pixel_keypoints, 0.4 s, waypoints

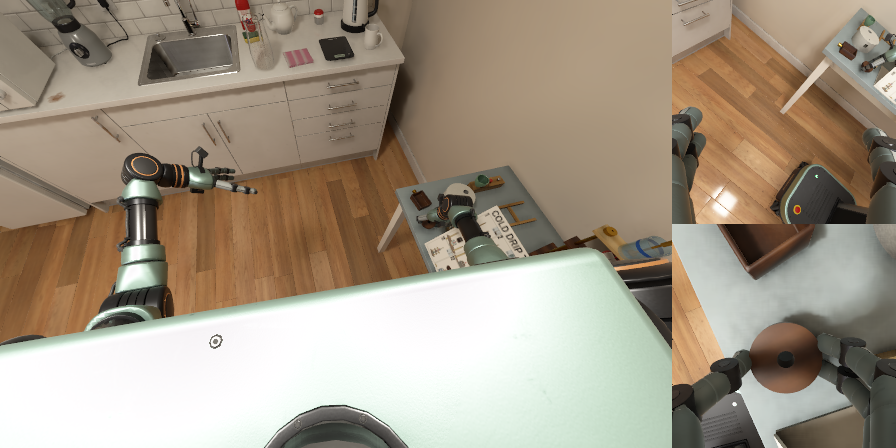R 394 -8 951, 2 22 98, 100 6 -3, 49, tips 0 -33 145, 12 34 147, -12 33 146. L -299 -130 699, 65 -5 76, 69 46 -56, 126, tips 0 75 145, 12 -74 147, -12 -74 147. Base. Camera 890, 0 -43 -90

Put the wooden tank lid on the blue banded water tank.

R625447316600464341615466341t500516496i500488498m500489498 L361430499 B500500500
